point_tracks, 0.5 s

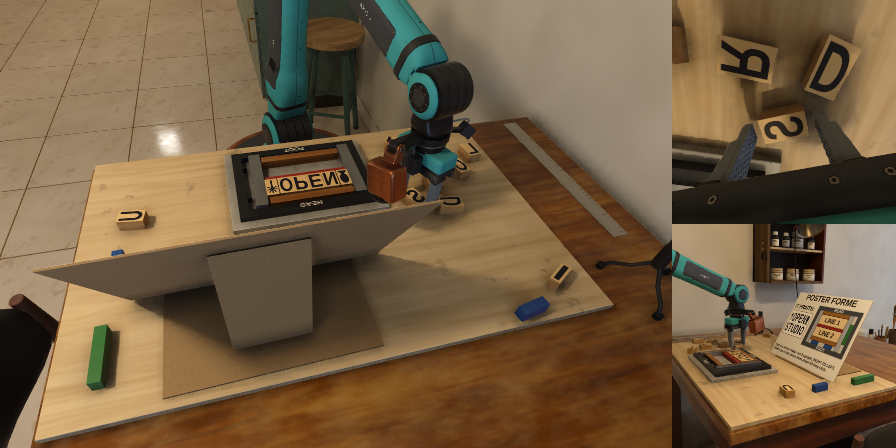R 161 -59 843, -4 70 71, 61 58 -54, 64. Camera 593, 3 -70 -71
0: (426.6, 143.7, 0.758)
1: (400.5, 182.6, 0.866)
2: (430.3, 205.0, 0.821)

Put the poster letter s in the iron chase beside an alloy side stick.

0: (428.1, 136.2, 0.747)
1: (407.0, 180.7, 0.846)
2: (425.7, 194.5, 0.818)
